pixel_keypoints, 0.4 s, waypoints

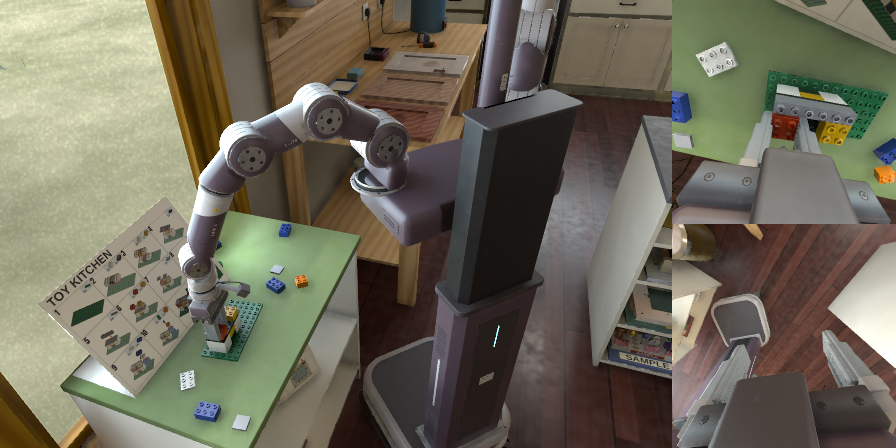R 553 -321 1447, 5 80 60, 91 -28 30, 94. L -286 256 1135, 6 80 60, 21 -60 77, 30. Base. Camera 945, -5 -80 -60

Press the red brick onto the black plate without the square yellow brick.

R684288501 L374610511387657500384666520 B500500500
